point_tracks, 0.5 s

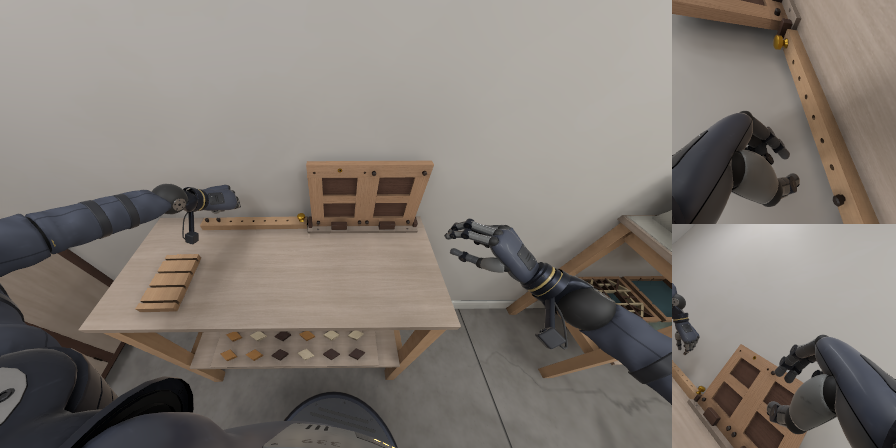R 258 42 489, -62 -11 78, -36 -85 -40, 32, tips 15 24 124, 24 70 125, 6 70 126, -10 40 66, -22 39 60. L -362 -54 759, -32 8 94, -91 24 -33, 11, tips 15 -29 124, 15 -65 126, 6 -44 74, -10 -41 66, -22 -39 60. Base. Head 12 47. Camera 617, 0 -68 -73
0: (524.4, 254.5, 0.395)
1: (455.7, 251.9, 0.499)
2: (452.2, 232.6, 0.479)
3: (0.015, 0.024, 0.124)
4: (0.024, 0.070, 0.125)
5: (0.006, 0.070, 0.126)
6: (-0.010, 0.040, 0.066)
7: (-0.022, 0.039, 0.060)
10: (221.9, 200.7, 0.646)
11: (222.5, 208.0, 0.754)
12: (232.3, 206.1, 0.764)
13: (0.015, -0.029, 0.124)
14: (0.015, -0.065, 0.126)
15: (0.006, -0.044, 0.074)
16: (-0.010, -0.041, 0.066)
17: (-0.022, -0.039, 0.060)
base: (0.000, 0.000, 0.000)
head: (0.209, 0.821)

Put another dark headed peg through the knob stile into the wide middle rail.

0: (524.3, 254.4, 0.396)
1: (455.7, 251.9, 0.499)
2: (452.2, 232.5, 0.479)
7: (-0.021, 0.039, 0.059)
10: (203.1, 196.9, 0.667)
11: (208.0, 211.6, 0.773)
12: (217.3, 208.5, 0.784)
16: (-0.010, -0.041, 0.065)
17: (-0.022, -0.040, 0.059)
head: (0.211, 0.820)
